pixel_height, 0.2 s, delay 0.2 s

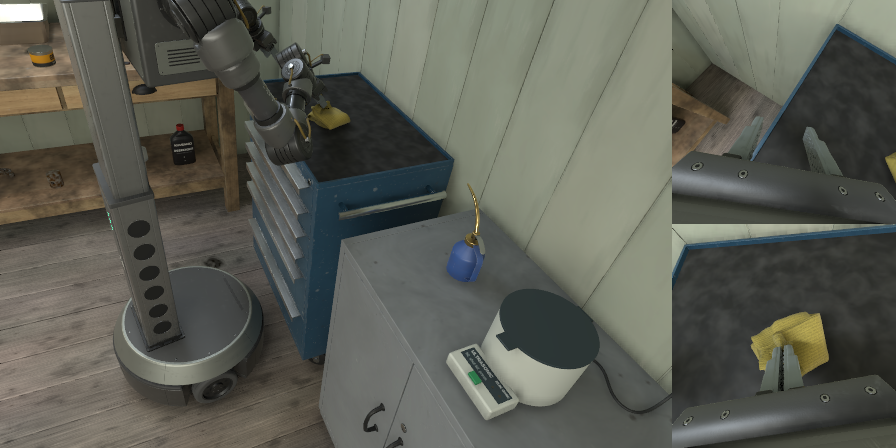R 19 681 1408, 47 79 39, 64 0 -77, 3. L -168 644 1667, 42 81 41, 70 1 -72, 56. Base. Camera 1343, 6 64 76, 100 -9 0

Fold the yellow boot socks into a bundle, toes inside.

R318103652501497500520 L272056699 B500500500
